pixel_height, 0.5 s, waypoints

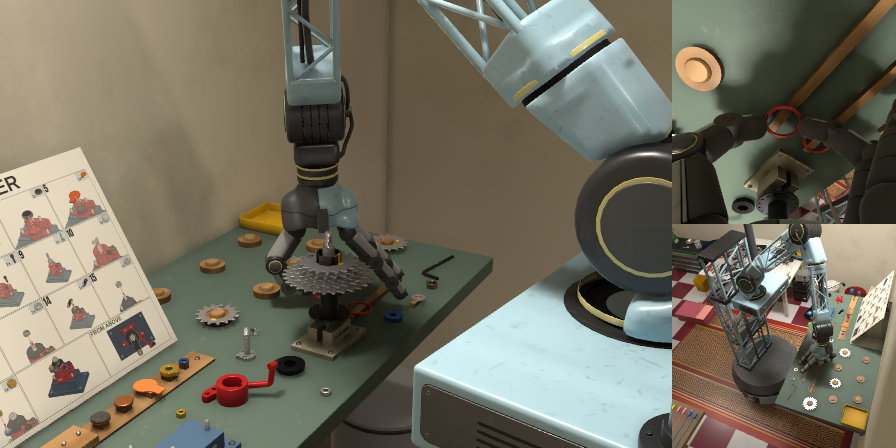R -20 593 1247, 4 100 1, 99 -4 11, 32, tips 0 -29 158, 30 118 163, 0 26 160, -30 113 167. Camera 618, 0 36 93, 100 0 0

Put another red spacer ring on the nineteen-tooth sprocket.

R325213172499489499485t500503499i500501500m500495498r500500500
